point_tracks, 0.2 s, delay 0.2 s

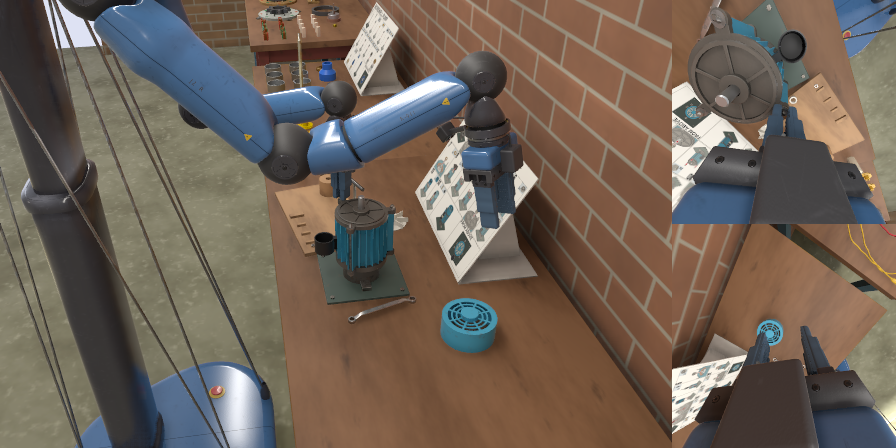R 263 -18 1002, 22 90 39, -64 43 -64, 46. L 12 -72 1405, 3 84 54, -84 -28 47, 9. Base. Camera 906, -2 -84 -55
0: (488.2, 142.0, 0.956)
1: (506.6, 203.6, 1.024)
2: (487.3, 220.7, 0.981)
10: (339.2, 143.3, 1.339)
11: (335.2, 189.7, 1.411)
12: (345.8, 192.9, 1.398)
base: (0.000, 0.000, 0.000)

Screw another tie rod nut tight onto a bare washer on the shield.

0: (488.3, 141.9, 0.956)
1: (506.7, 203.5, 1.024)
2: (487.4, 220.7, 0.981)
10: (339.3, 143.5, 1.340)
11: (334.2, 189.5, 1.413)
12: (347.1, 193.4, 1.397)
